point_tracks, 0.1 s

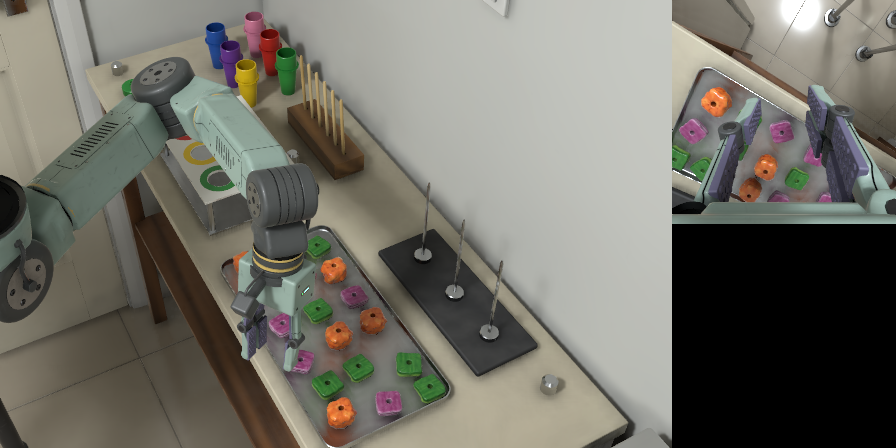R -85 166 1175, -9 81 58, -86 -35 36, 45. Base. Camera 1049, -1 -71 -70
0: (275.7, 277.4, 1.106)
1: (292.1, 357.2, 1.163)
2: (251.4, 337.9, 1.186)
base: (0.000, 0.000, 0.000)

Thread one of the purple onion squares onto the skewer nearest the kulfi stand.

0: (294.4, 266.1, 1.154)
1: (312.4, 343.2, 1.211)
2: (269.0, 330.9, 1.226)
